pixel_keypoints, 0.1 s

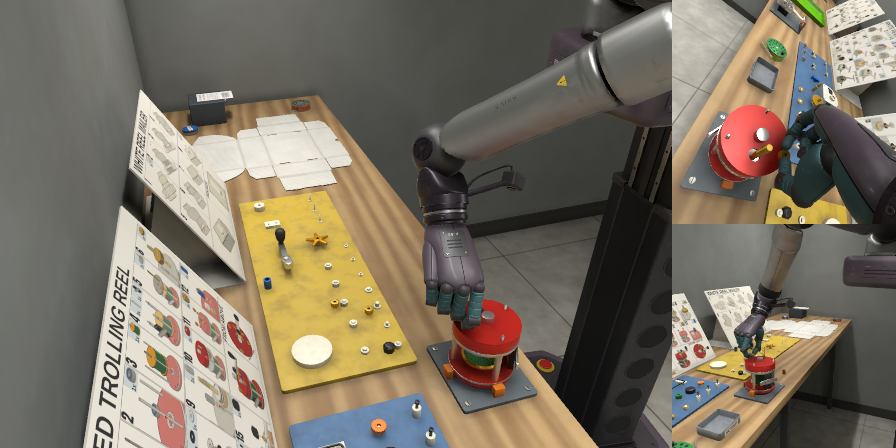R 174 133 744, 3 85 52, 7 52 -85, 3, tips 14 34 107, 19 58 108, 7 45 63, -10 43 55, -22 42 51. Base. Camera 614, -3 -85 -53

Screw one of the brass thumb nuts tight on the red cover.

R628534501620633498621646504t508523485i504478483m500500500r500500500l500500500 B500500500
